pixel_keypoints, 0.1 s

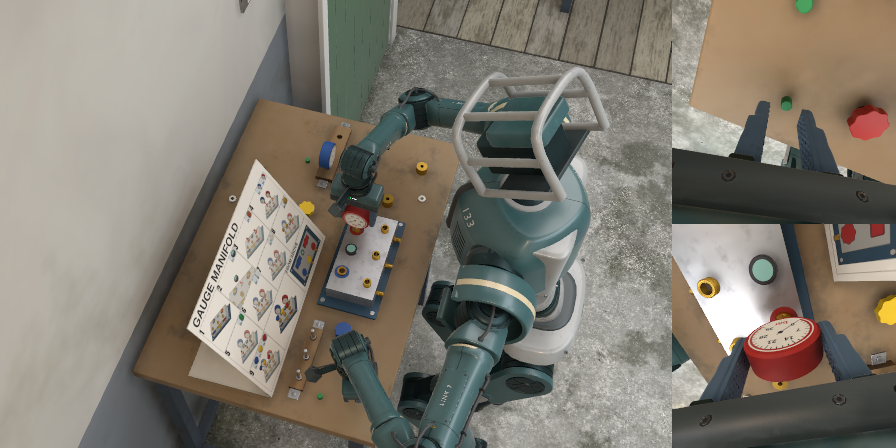R 48 -18 1999, 2 54 84, -94 -29 20, 65. L 52 352 1843, 13 53 84, 4 -84 53, 28. Base. Camera 1784, -1 -53 -85

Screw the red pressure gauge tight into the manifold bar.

R520442500535494500504479499 L517712500 B500500500
